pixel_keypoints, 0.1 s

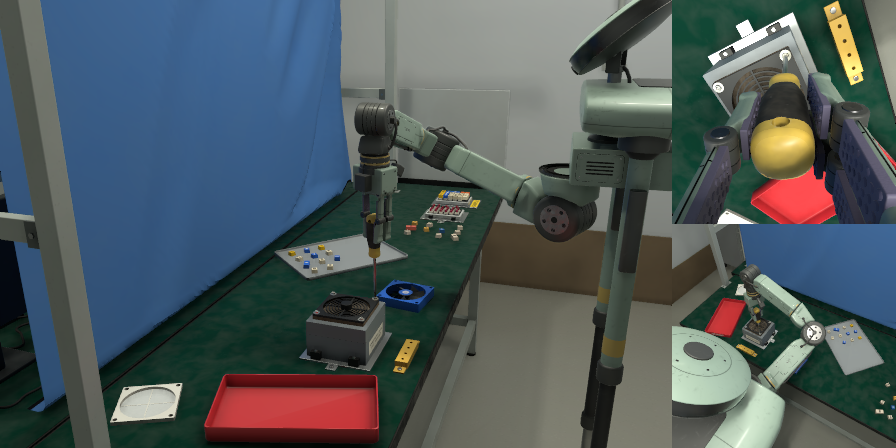R 85 16 1367, 2 95 31, 69 22 -69, 30. Base. Camera 712, -2 -95 -31

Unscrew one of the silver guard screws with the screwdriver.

R538429500530505498544512502 B500500500
